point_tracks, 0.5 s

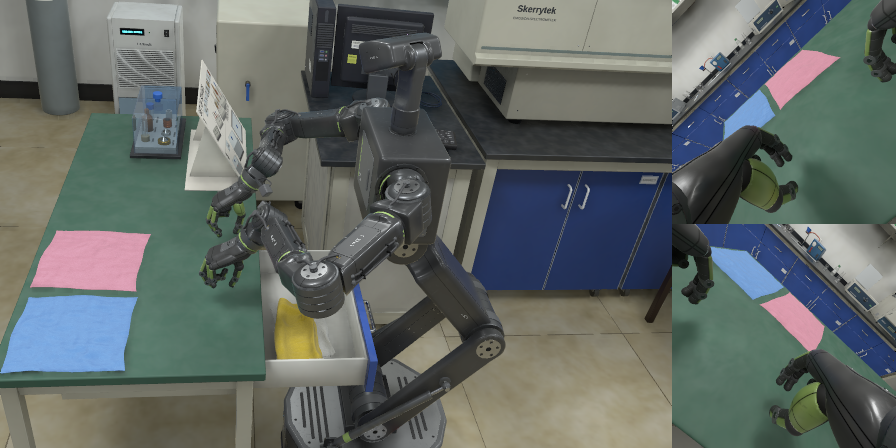R -291 17 1851, -8 84 54, -97 7 -25, 28, tips 15 25 124, 24 69 126, 6 68 125, -10 40 66, -21 39 59. L -273 139 1670, -10 83 55, 99 9 6, 27, tips 15 -26 124, 24 -68 125, 6 -68 125, -10 -40 66, -21 -39 60. Base. Camera 1918, 9 -83 -55
0: (226.2, 190.7, 1.786)
1: (235.3, 228.7, 1.857)
2: (217.3, 229.9, 1.845)
3: (0.015, 0.025, 0.124)
4: (0.024, 0.069, 0.126)
5: (0.006, 0.068, 0.125)
6: (-0.010, 0.040, 0.066)
7: (-0.021, 0.039, 0.059)
10: (222.6, 240.0, 1.604)
11: (231.7, 281.3, 1.671)
12: (212.1, 279.7, 1.668)
13: (0.015, -0.026, 0.124)
14: (0.024, -0.068, 0.125)
15: (0.006, -0.068, 0.125)
16: (-0.010, -0.040, 0.066)
17: (-0.021, -0.039, 0.060)
base: (0.000, 0.000, 0.000)

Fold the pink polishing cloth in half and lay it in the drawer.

0: (220.7, 189.1, 1.785)
1: (229.9, 227.2, 1.856)
2: (211.9, 228.4, 1.844)
3: (0.015, 0.026, 0.124)
7: (-0.020, 0.039, 0.059)
10: (217.2, 238.2, 1.603)
11: (226.5, 279.6, 1.670)
12: (206.8, 278.0, 1.667)
15: (0.006, -0.067, 0.125)
